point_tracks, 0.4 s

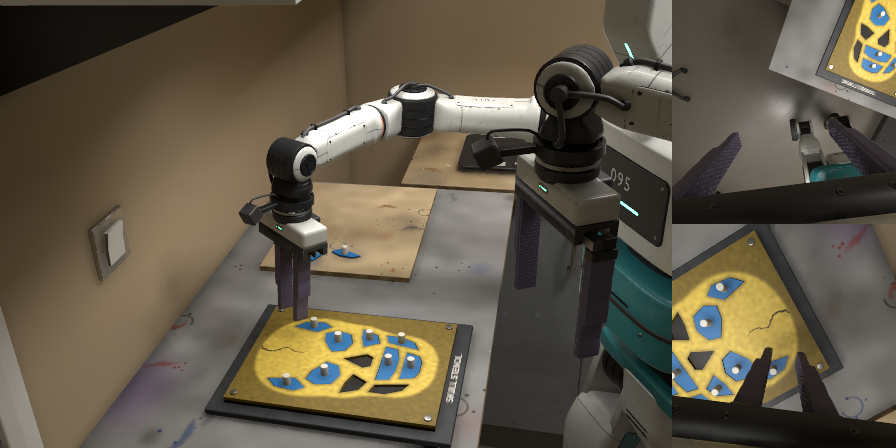R -72 137 1283, -2 91 42, -60 -35 72, 34. L 241 94 853, 6 88 46, -24 -44 87, 128. Base. Camera 779, -6 -89 -46
0: (291.3, 240.7, 1.232)
1: (301.0, 312.5, 1.263)
2: (282.7, 298.7, 1.303)
10: (561.7, 211.2, 0.797)
11: (522.5, 274.9, 0.917)
12: (588.4, 346.7, 0.789)
base: (0.000, 0.000, 0.000)

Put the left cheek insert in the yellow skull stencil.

0: (296.0, 209.6, 1.330)
1: (307.2, 276.3, 1.363)
2: (290.4, 264.3, 1.403)
10: (561.7, 211.5, 0.797)
11: (522.6, 275.3, 0.917)
12: (588.4, 347.0, 0.789)
